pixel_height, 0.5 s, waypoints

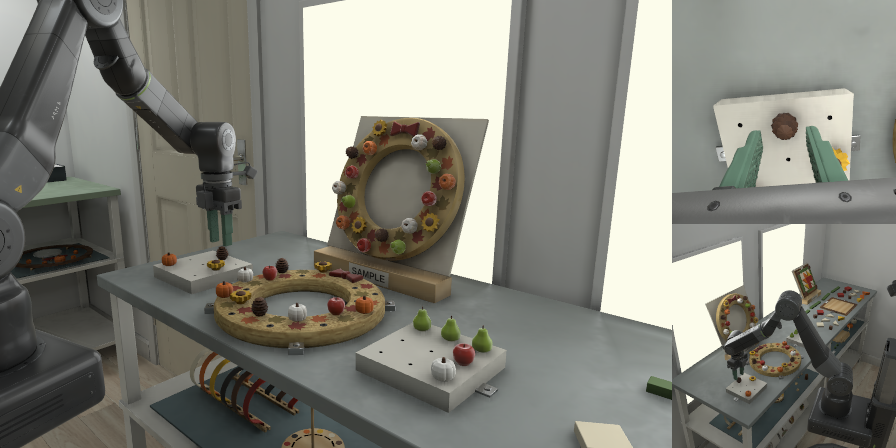R -264 306 1138, 0 100 0, 73 0 -69, 41. Base. Camera 384, 0 23 97, 100 0 0

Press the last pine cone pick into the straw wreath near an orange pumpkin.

R221245061500500500500 B500500500
